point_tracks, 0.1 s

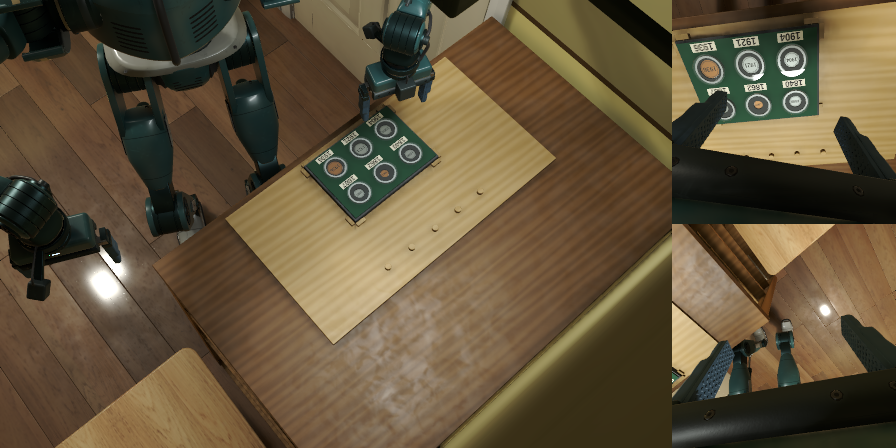R -401 63 1107, -1 40 92, -96 25 -12, 110. L 111 -230 1372, -1 41 91, 93 -33 15, 110. Base. Camera 2141, 1 -40 -92
0: (47.8, 234.2, 0.997)
1: (117.5, 253.2, 1.115)
2: (33.1, 274.5, 1.100)
10: (398.1, 65.0, 1.262)
11: (423.7, 92.9, 1.382)
12: (361.2, 113.3, 1.362)
base: (0.000, 0.000, 0.000)

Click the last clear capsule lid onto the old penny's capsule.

0: (48.0, 234.3, 0.997)
1: (117.7, 253.3, 1.115)
2: (33.3, 274.6, 1.099)
10: (416.6, 52.1, 1.257)
11: (440.7, 81.1, 1.376)
12: (378.2, 101.4, 1.357)
